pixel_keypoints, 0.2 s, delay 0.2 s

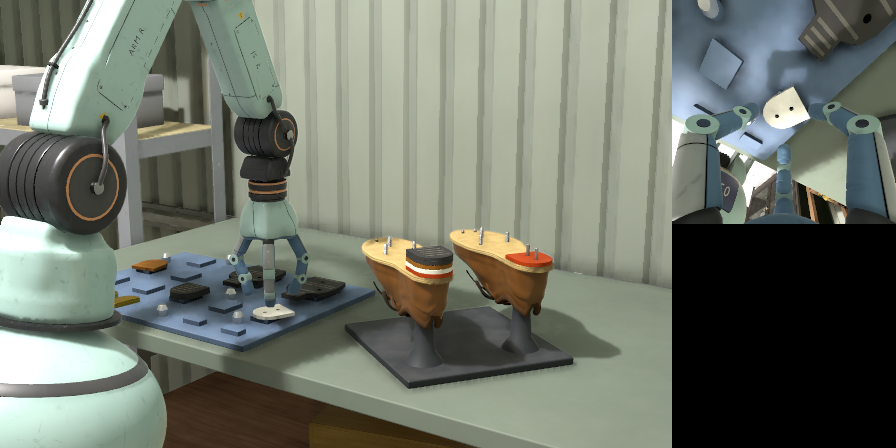R -103 105 1565, 1 97 23, 89 10 -45, 63, tips 0 -40 147, 34 20 146, -34 20 147. Base. Camera 1295, -1 -97 -23

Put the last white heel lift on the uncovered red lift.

R432490501413595500456604501i500500500m500500500
